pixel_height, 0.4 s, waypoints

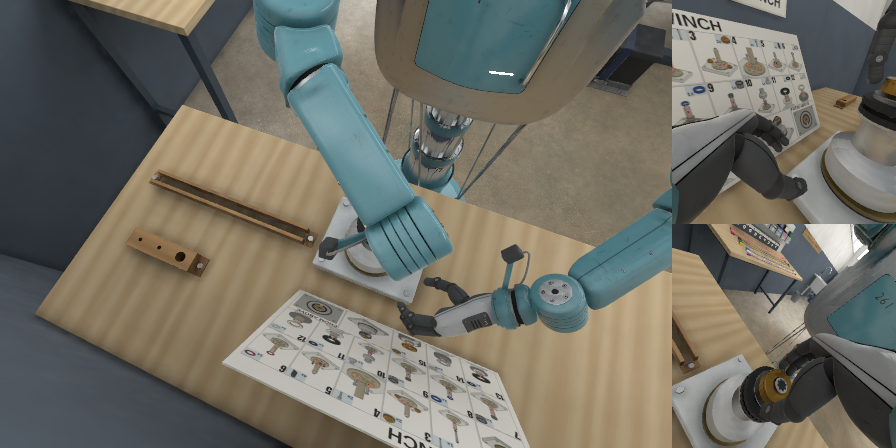R 55 522 216, 0 100 1, 8 -1 100, 56, tips 16 11 125, 21 82 125, 4 82 125. L 128 643 101, -51 71 49, 72 3 70, 54, tips 15 -12 124, 21 -81 125, 5 -81 126. Base. Camera 725, -3 93 36, 100 4 0

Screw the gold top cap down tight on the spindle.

R380214203500501501488t500506500i500493500m500493500 L417295082500500500501t500500500i500500500m500501500 B500500500
